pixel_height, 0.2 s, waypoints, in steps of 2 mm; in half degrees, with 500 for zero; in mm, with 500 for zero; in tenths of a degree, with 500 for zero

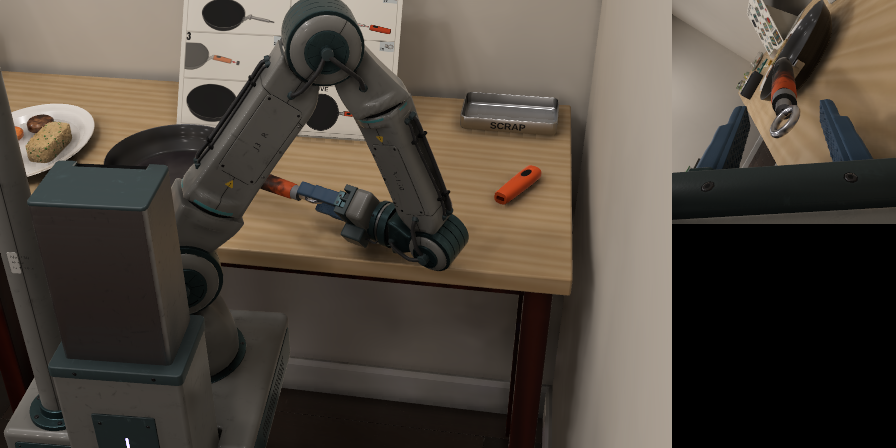R -56 800 1279, -81 2 58, 37 79 49, 58. Base. Camera 1723, -2 55 83, 100 3 0

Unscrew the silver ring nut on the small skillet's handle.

R315198461450501535500 B500500500
